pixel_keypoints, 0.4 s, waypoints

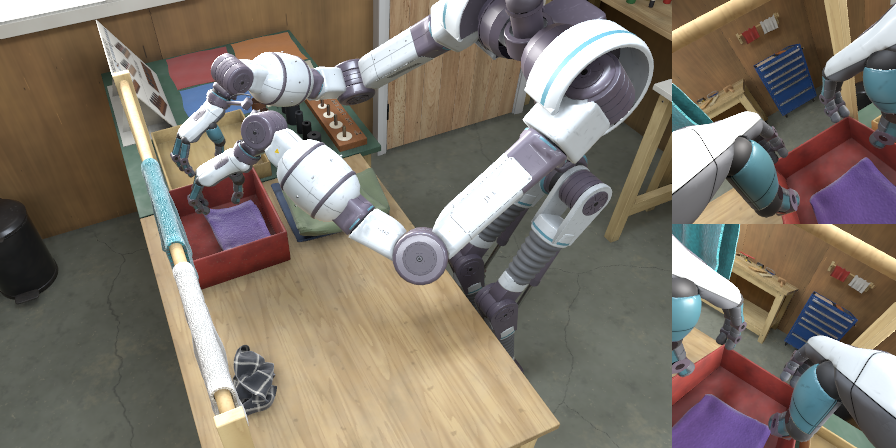R -350 -155 1585, 2 79 61, -89 29 -35, 56, tips 22 20 153, 30 96 154, 6 96 154. L -288 -58 1487, -6 65 76, 95 -21 25, 56, tips 21 -20 153, 30 -96 154, 6 -96 155. Base. Camera 1221, -4 -71 -71

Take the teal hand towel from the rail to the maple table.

R391319426398387428365386414t500500500i500500500m500500500 L416395403418459402389457391t500500500i500500500m500500500
